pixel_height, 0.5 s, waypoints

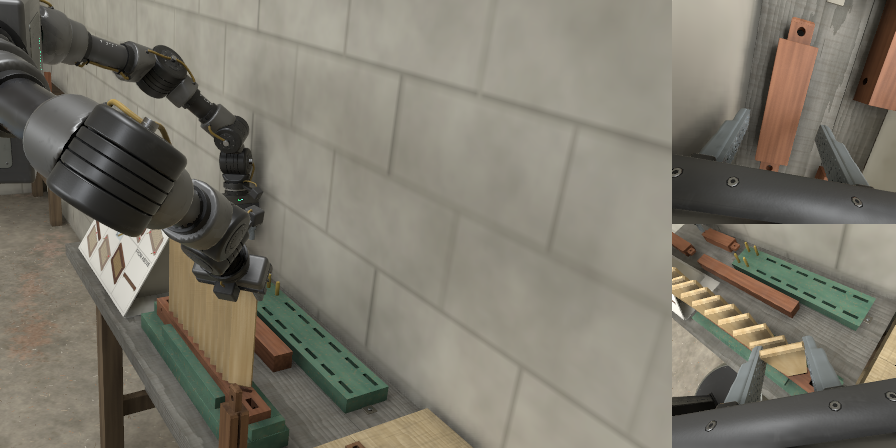R -102 516 1007, 15 70 69, 98 0 -21, 41. L -199 703 1684, 9 98 -15, -84 -1 -54, 72. Base. Camera 790, 4 35 93, 100 -10 0

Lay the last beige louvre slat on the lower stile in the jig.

R244301253499501499489 L237236087
